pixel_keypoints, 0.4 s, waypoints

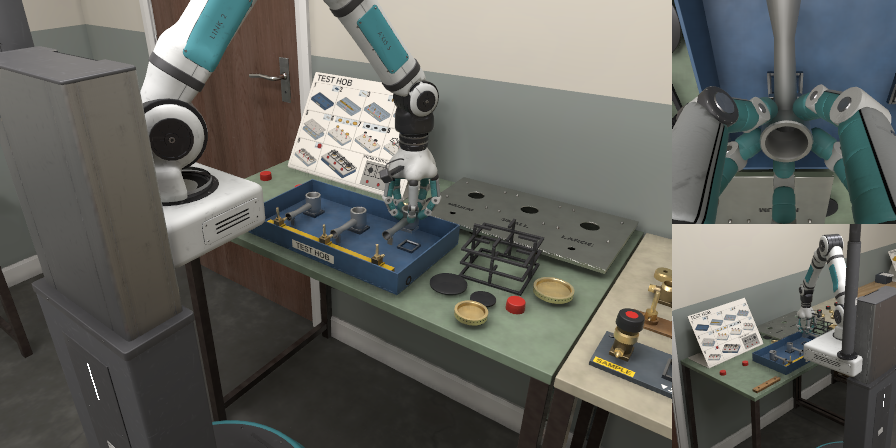R 161 -26 1172, 3 88 47, 6 -47 88, 32, tips 0 -22 147, 23 -7 147, 15 20 146, -15 20 147, -21 -7 146. Base. Camera 632, -3 -88 -47

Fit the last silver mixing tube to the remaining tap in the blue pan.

R575412506573495511572483500t500515493i478507487m486482488r515482488l519506489 B500500500
